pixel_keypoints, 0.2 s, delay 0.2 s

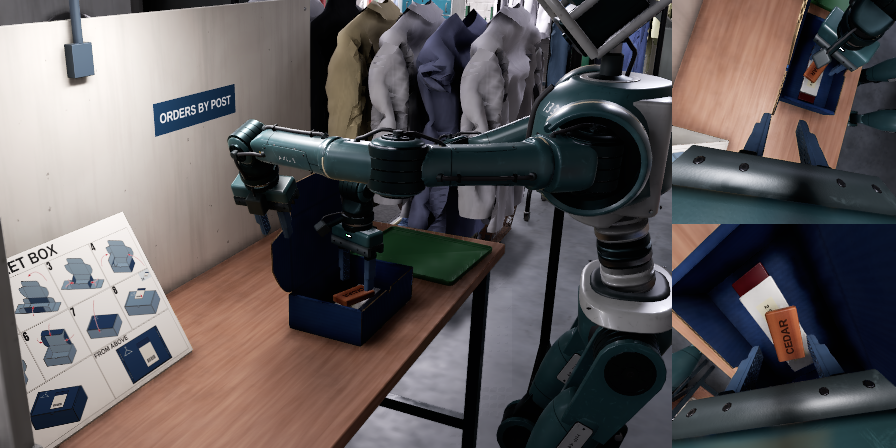R 44 118 1622, 0 94 35, -68 -26 69, 62. L -113 9 1438, 16 71 68, 92 14 -36, 36. Base. Camera 738, 1 -94 -34

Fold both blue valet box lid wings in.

R542458529545543526527532513 L426434500 B500500500
